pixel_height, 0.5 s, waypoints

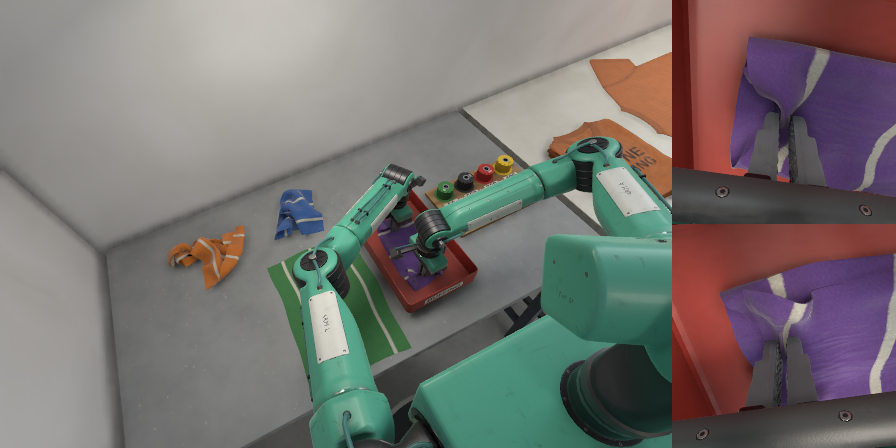R 167 936 505, 0 100 1, -43 -1 90, 6. L 98 935 665, 0 100 0, 42 0 -91, 9. Base. Camera 957, -7 80 59, 100 9 0

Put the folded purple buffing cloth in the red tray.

R424271019500500501512 L392225020500500499515 B500500500
